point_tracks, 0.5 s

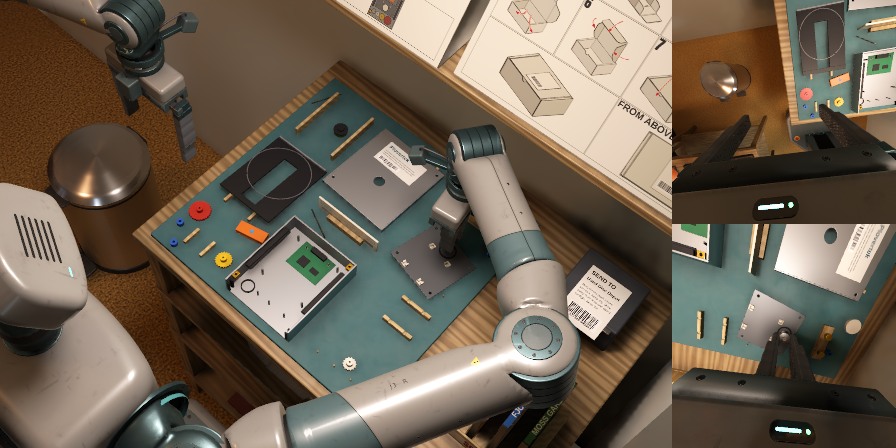R 197 24 1466, -2 50 87, 57 -70 42, 18. L -291 -156 1412, -3 51 86, 74 58 -32, 128. Base. Camera 1331, 3 -51 -86
0: (460.6, 200.3, 1.362)
1: (444.3, 245.0, 1.458)
2: (455.8, 229.1, 1.474)
10: (147.1, 80.6, 1.310)
11: (189.5, 153.4, 1.388)
12: (128.7, 104.2, 1.436)
base: (0.000, 0.000, 0.000)

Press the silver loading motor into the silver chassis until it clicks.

0: (379.2, 212.3, 1.336)
1: (370.0, 253.5, 1.435)
2: (376.7, 245.2, 1.444)
10: (147.2, 80.6, 1.310)
11: (189.6, 153.4, 1.389)
12: (128.7, 104.2, 1.436)
